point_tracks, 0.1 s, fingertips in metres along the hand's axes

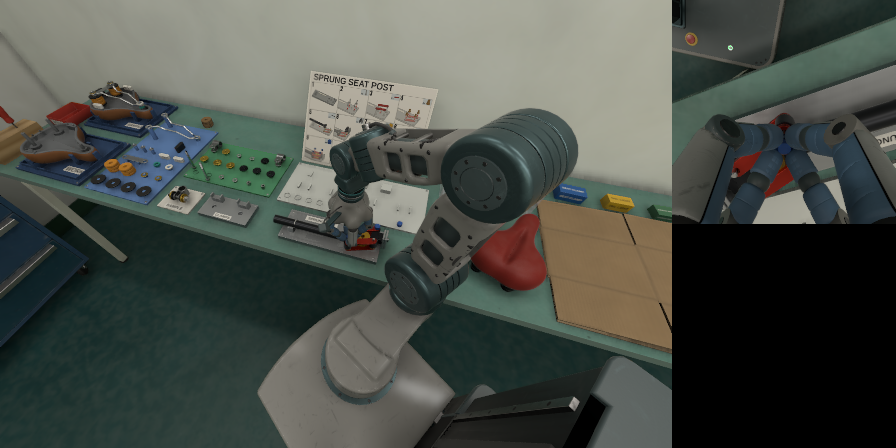R 34 30 734, 0 61 79, -12 -79 61, 11, tips 0 -14 157, 15 0 157, 0 16 157, -15 0 157. Camera 1462, 0 -61 -79
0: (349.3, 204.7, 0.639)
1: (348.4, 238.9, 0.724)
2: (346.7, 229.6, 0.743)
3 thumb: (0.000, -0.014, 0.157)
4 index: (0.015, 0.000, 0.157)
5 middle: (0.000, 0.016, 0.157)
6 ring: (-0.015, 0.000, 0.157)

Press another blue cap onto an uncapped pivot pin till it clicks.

0: (349.2, 207.1, 0.645)
1: (348.1, 239.1, 0.734)
2: (347.0, 233.1, 0.746)
3 thumb: (0.000, -0.009, 0.154)
4 index: (0.006, 0.000, 0.153)
5 middle: (0.000, 0.006, 0.153)
6 ring: (-0.007, 0.000, 0.153)
